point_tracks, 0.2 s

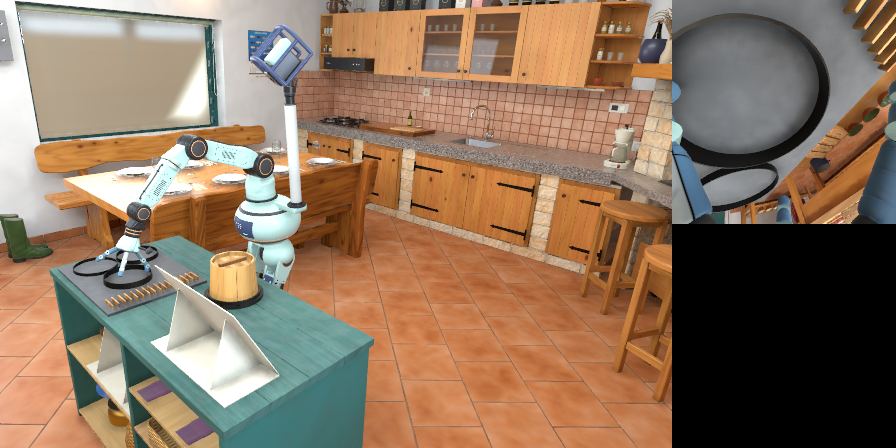R -864 191 1883, -29 96 3, -59 -16 -79, 142, tips 0 -109 127, 96 55 129, -96 55 129. Base. Camera 897, 3 -94 -34
0: (128.8, 242.1, 1.880)
1: (139.0, 272.1, 1.947)
2: (100.4, 268.8, 1.819)
3: (0.000, -0.109, 0.127)
4: (0.096, 0.055, 0.129)
5: (-0.096, 0.055, 0.129)
base: (0.000, 0.000, 0.000)

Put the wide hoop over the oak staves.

0: (129.2, 239.7, 1.879)
1: (139.5, 269.7, 1.947)
2: (101.0, 266.5, 1.819)
4: (0.096, 0.056, 0.128)
